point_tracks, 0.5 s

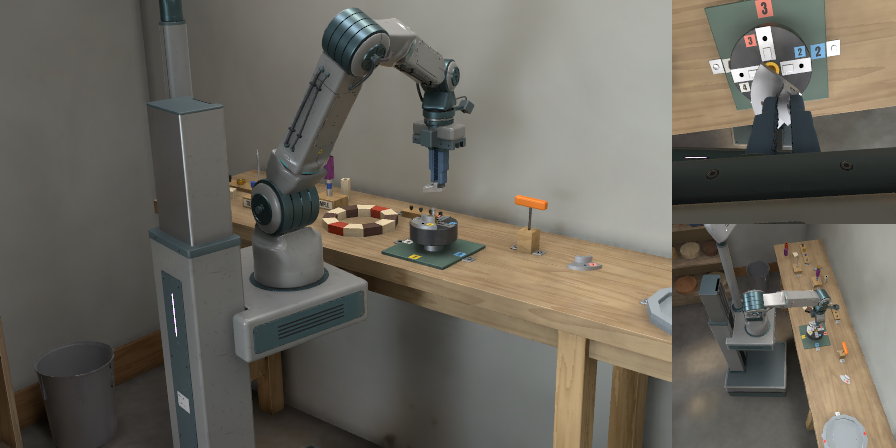R 226 -103 1964, 4 95 32, 70 21 -68, 10. Base. Camera 720, -4 -95 -32
0: (437.9, 122.4, 1.925)
1: (432.5, 175.0, 1.974)
2: (443.2, 177.4, 1.953)
base: (0.000, 0.000, 0.000)

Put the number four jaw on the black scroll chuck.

0: (421.4, 144.5, 1.976)
1: (417.9, 195.6, 2.021)
2: (425.1, 197.2, 2.008)
